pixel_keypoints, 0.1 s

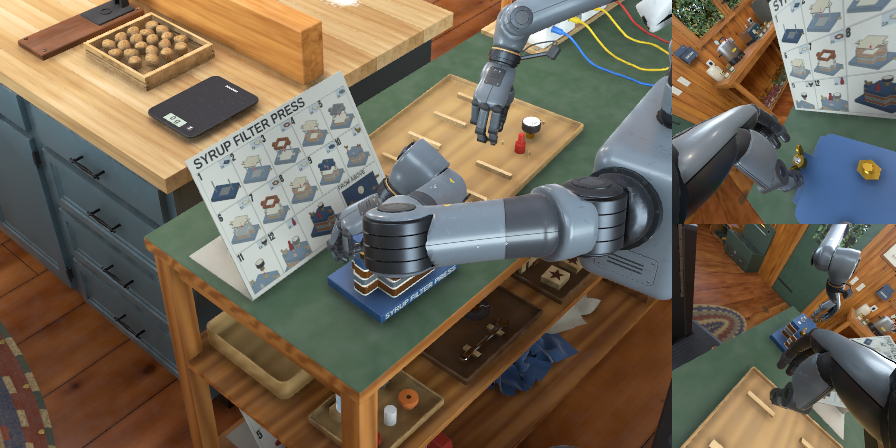R 323 -189 1923, 3 76 65, -51 57 -65, 30, tips 17 24 123, 26 70 124, 6 70 125, -13 40 67. L 43 48 1730, 2 76 65, 99 -12 11, 47, tips 19 -12 124, 26 -76 124, 6 -76 125, -13 -40 67. Base. Camera 1294, -3 -76 -65

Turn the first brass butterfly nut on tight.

R661286500660353499651369501t500500500i500500500m500499499r500500500 L524464500540536500507543501t496499500i500500500m500500500r500500500 B500500500
